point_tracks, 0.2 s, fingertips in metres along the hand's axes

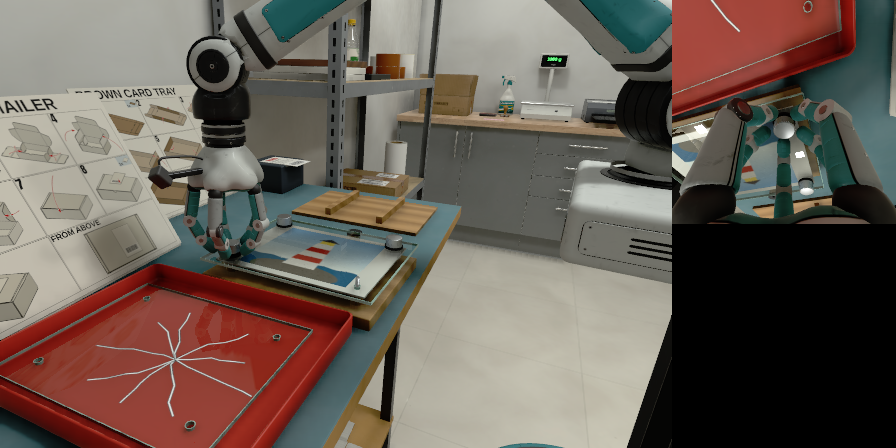R -159 28 647, -2 94 34, 11 -34 94, 34, tips 0 -25 146, 24 -7 146, 14 20 146, -15 20 146, -24 -8 146. Base. Camera 315, 3 -94 -34
0: (225.0, 163.6, 0.606)
1: (223.8, 248.6, 0.622)
2: (235.9, 235.2, 0.672)
3 thumb: (0.000, -0.025, 0.146)
4 index: (0.024, -0.007, 0.146)
5 middle: (0.014, 0.020, 0.146)
6 ring: (-0.015, 0.020, 0.146)
7 little: (-0.024, -0.008, 0.146)
base: (0.000, 0.000, 0.000)

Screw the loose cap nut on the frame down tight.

0: (225.0, 163.7, 0.606)
1: (232.3, 248.6, 0.623)
2: (228.4, 235.2, 0.671)
4 index: (0.025, -0.008, 0.146)
5 middle: (0.015, 0.020, 0.147)
